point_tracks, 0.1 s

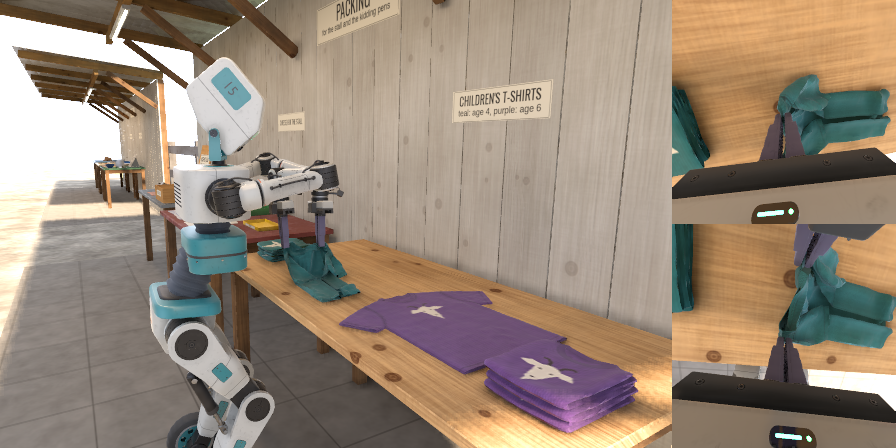R -191 78 1732, 9 99 10, 49 5 -87, 3. L -61 75 1794, 1 100 6, 50 5 -87, 5. Base. Camera 506, 0 -98 -18
0: (281.1, 212.0, 1.720)
1: (283.0, 243.4, 1.742)
2: (285.4, 243.9, 1.722)
10: (319.1, 211.6, 1.787)
11: (320.9, 242.6, 1.783)
12: (317.9, 242.0, 1.805)
base: (0.000, 0.000, 0.000)

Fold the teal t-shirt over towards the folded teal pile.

0: (279.0, 217.5, 1.743)
1: (280.7, 248.3, 1.767)
2: (283.2, 249.0, 1.746)
10: (316.7, 216.5, 1.809)
11: (318.4, 247.2, 1.805)
12: (315.3, 246.5, 1.829)
